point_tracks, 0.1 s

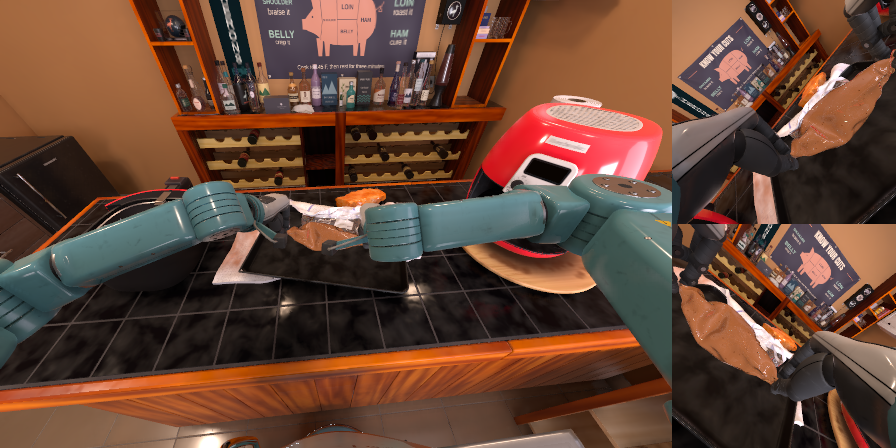R 69 37 507, 1 58 81, 8 -81 58, 0, tips 15 38 125, 17 51 125, 6 45 62. L -121 15 529, 5 58 81, -22 80 -56, 0, tips 16 -38 125, 17 -51 125, 7 -45 62. Base. Head -6 43. Camera 628, 0 -73 -68
0: (371.6, 205.0, 0.409)
1: (365.3, 243.0, 0.501)
2: (365.3, 235.5, 0.513)
3: (0.015, 0.038, 0.125)
4: (0.017, 0.051, 0.125)
5: (0.006, 0.045, 0.062)
10: (269.3, 194.6, 0.432)
11: (282.2, 232.9, 0.524)
12: (285.2, 226.0, 0.535)
13: (0.016, -0.038, 0.125)
14: (0.017, -0.051, 0.125)
15: (0.007, -0.045, 0.062)
base: (0.000, 0.000, 0.000)
head: (-0.097, 0.750)

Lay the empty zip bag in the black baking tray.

0: (368.9, 221.0, 0.435)
1: (363.6, 257.0, 0.522)
2: (363.6, 249.7, 0.535)
3: (0.021, 0.080, 0.101)
4: (0.025, 0.012, 0.099)
5: (0.006, 0.044, 0.063)
10: (273.6, 210.1, 0.459)
11: (283.8, 246.4, 0.546)
12: (286.7, 239.7, 0.558)
13: (0.021, -0.081, 0.100)
14: (0.026, -0.011, 0.099)
15: (0.007, -0.044, 0.063)
